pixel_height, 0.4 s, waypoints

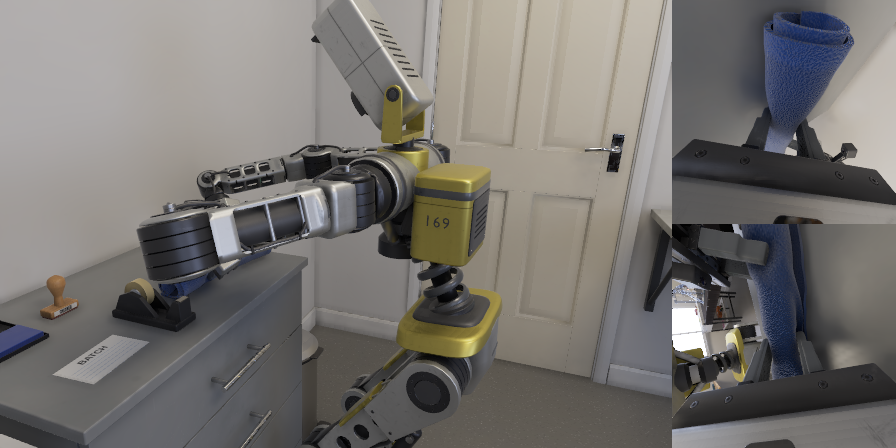R -237 396 1091, 40 62 -67, -61 73 31, 34. L -277 396 987, -36 67 65, -66 -68 33, 34. Base. Camera 437, 1 28 96, 100 -2 0

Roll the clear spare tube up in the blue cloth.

R229233075506500511536 L204267036486499470494 B500500500
